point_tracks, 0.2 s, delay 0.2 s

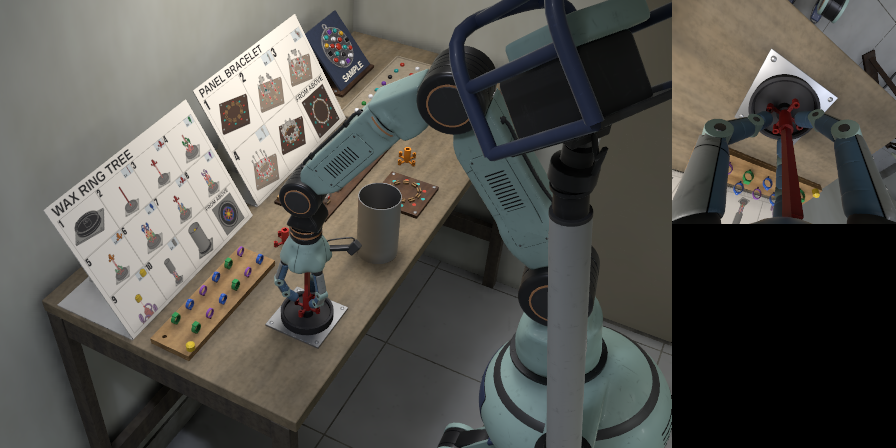R -57 135 1563, -2 77 64, -43 57 -70, 30, tips 0 -23 146, 20 11 146, -20 11 146. Base. Camera 1186, 1 -76 -65
0: (305.1, 246.2, 1.487)
1: (311.4, 285.0, 1.581)
2: (299.6, 301.4, 1.546)
3: (0.000, -0.023, 0.146)
4: (0.020, 0.011, 0.146)
5: (-0.020, 0.011, 0.146)
base: (0.000, 0.000, 0.000)

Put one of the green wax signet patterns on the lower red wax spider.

0: (304.5, 219.5, 1.445)
1: (311.1, 261.0, 1.539)
2: (299.0, 277.3, 1.504)
4: (0.020, 0.011, 0.147)
